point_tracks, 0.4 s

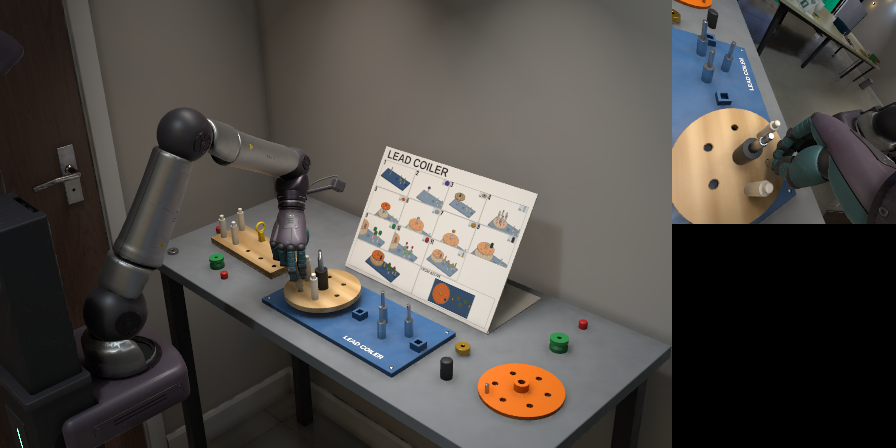R -79 106 1733, 4 90 43, -6 43 -90, 2, tips 17 38 124, 23 51 123, 6 60 126, -10 43 56, -22 42 51. Base. Camera 1733, -5 -90 -44
0: (295.1, 222.1, 1.681)
1: (298.9, 269.5, 1.743)
2: (297.8, 274.5, 1.723)
3: (0.017, 0.038, 0.124)
4: (0.023, 0.051, 0.123)
5: (0.006, 0.060, 0.126)
6: (-0.010, 0.043, 0.056)
7: (-0.022, 0.042, 0.051)
base: (0.000, 0.000, 0.000)

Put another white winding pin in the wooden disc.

0: (302.5, 224.4, 1.675)
1: (302.1, 270.6, 1.741)
2: (299.3, 275.3, 1.724)
3: (0.013, 0.043, 0.123)
4: (0.023, 0.054, 0.124)
5: (0.006, 0.053, 0.123)
6: (-0.011, 0.043, 0.056)
